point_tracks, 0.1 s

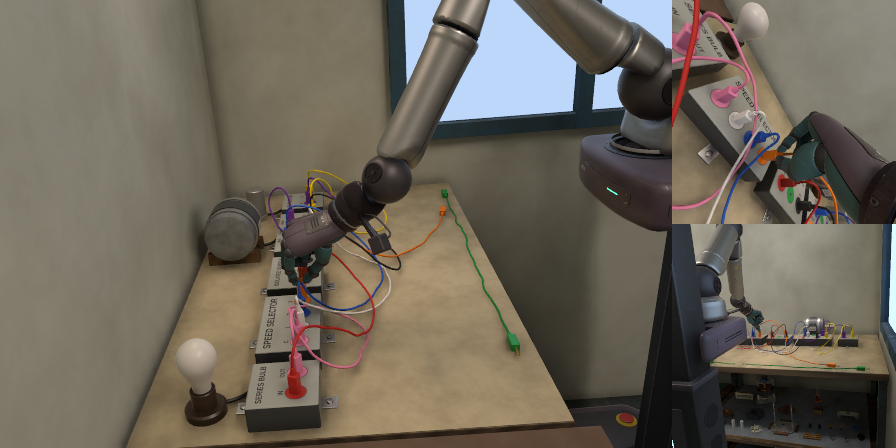R -58 93 1038, -13 72 69, -97 3 -22, 0, tips 13 39 123, 16 56 126, 6 44 69, -10 40 60, -21 39 55. Base. Camera 580, -8 -91 -40
0: (308.2, 227.6, 0.955)
1: (306.6, 277.4, 1.040)
2: (295.0, 278.0, 1.035)
3: (0.013, 0.039, 0.123)
4: (0.016, 0.056, 0.126)
5: (0.006, 0.044, 0.069)
6: (-0.010, 0.040, 0.060)
7: (-0.021, 0.039, 0.055)
base: (0.000, 0.000, 0.000)

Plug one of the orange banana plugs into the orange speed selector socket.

0: (307.7, 230.4, 0.957)
1: (307.1, 280.0, 1.042)
2: (295.5, 280.8, 1.037)
3: (0.016, 0.046, 0.121)
4: (0.018, 0.046, 0.122)
5: (0.007, 0.044, 0.066)
6: (-0.010, 0.041, 0.058)
7: (-0.021, 0.040, 0.053)
